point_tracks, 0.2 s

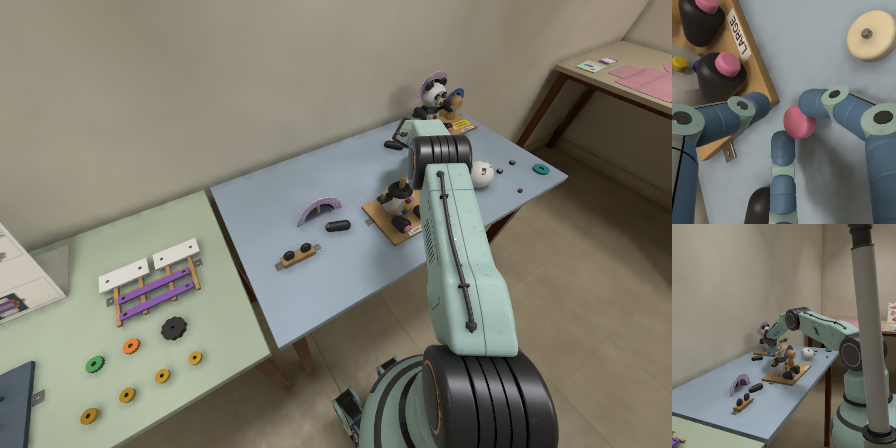R 352 -296 1025, 53 -7 85, -41 85 33, 25, tips 0 -19 146, 19 9 146, -18 10 146. Base. Head -31 52. Camera 675, 0 -61 -79
0: (417.8, 140.7, 0.924)
1: (429.0, 141.1, 1.018)
2: (422.9, 152.0, 1.033)
3: (0.000, -0.019, 0.146)
4: (0.019, 0.009, 0.146)
5: (-0.018, 0.010, 0.146)
base: (0.000, 0.000, 0.000)
head: (-0.540, 0.908)

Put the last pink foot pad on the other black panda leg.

0: (422.5, 129.4, 0.877)
1: (433.3, 135.9, 0.974)
2: (426.1, 146.2, 0.986)
3: (0.000, -0.020, 0.146)
4: (0.017, 0.009, 0.145)
5: (-0.017, 0.010, 0.146)
head: (-0.539, 0.908)
